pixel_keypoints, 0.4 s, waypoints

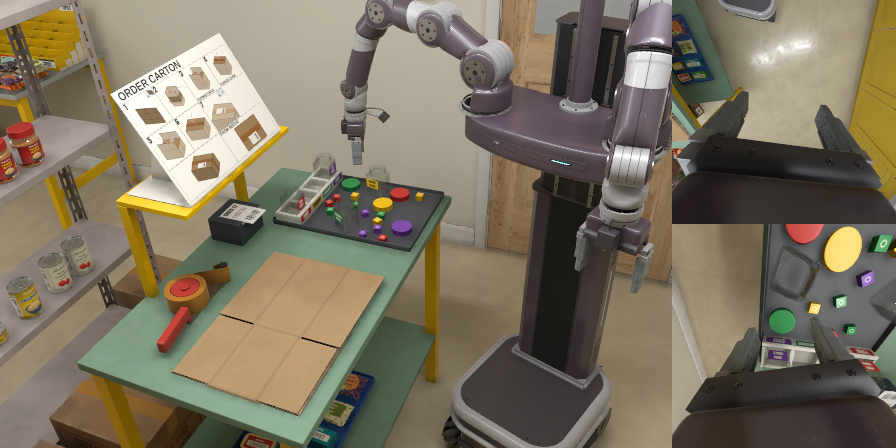R 70 -216 2023, 8 83 55, -10 56 -82, 72. L 499 90 1192, 8 83 56, 72 34 -61, 94. Base. Camera 1080, -8 -83 -56

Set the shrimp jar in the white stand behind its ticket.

R536346489546391485529409494 L780490500800590500740554500 B500500501
